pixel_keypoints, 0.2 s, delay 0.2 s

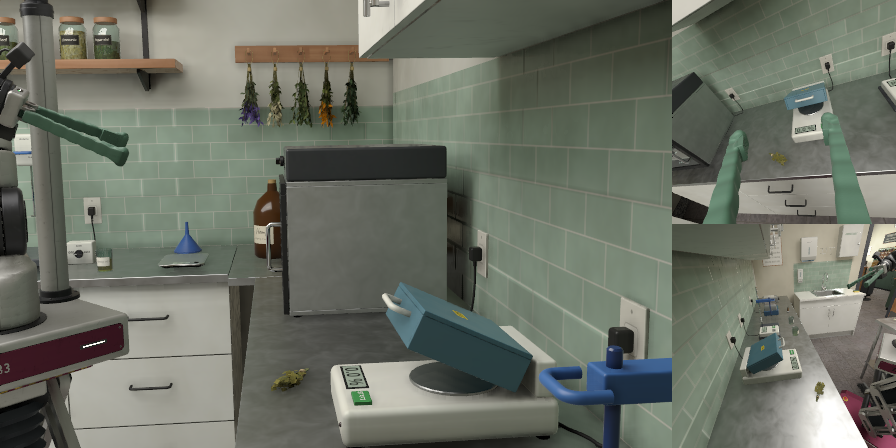R -317 -112 985, 86 34 39, 28 32 -91, 91. Camera 484, -2 -99 -13

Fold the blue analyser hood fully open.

R242340523312405517317412522
